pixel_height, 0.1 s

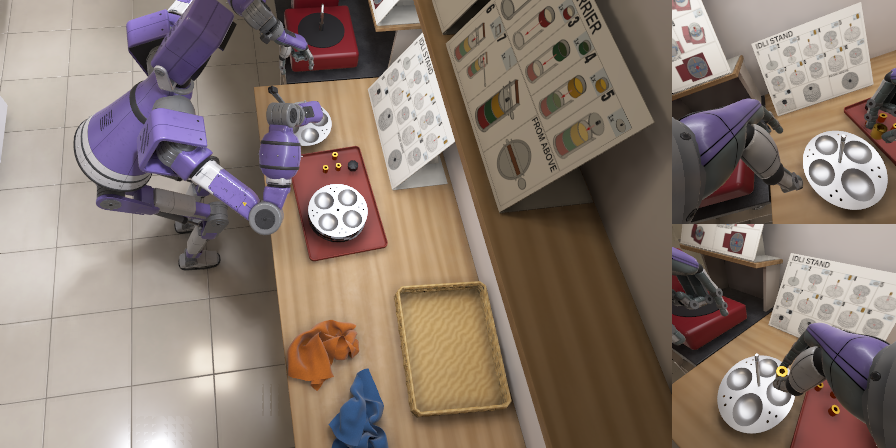R -2 1399 1057, -15 90 41, 93 0 36, 4, tips 15 34 125, 16 62 126, 7 44 68, -10 41 61. L -31 1367 1217, 8 96 -26, -96 0 -28, 52, tips 15 -2 124, 15 -93 125, 6 -44 74, -10 -40 66. Base. Camera 1551, 6 90 44, 100 -7 0

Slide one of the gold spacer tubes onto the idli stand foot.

R304100177500507500496t501505499i501495499m500500501r500500500 L296068183500500500501t500500500i500500500m500500500r500500500
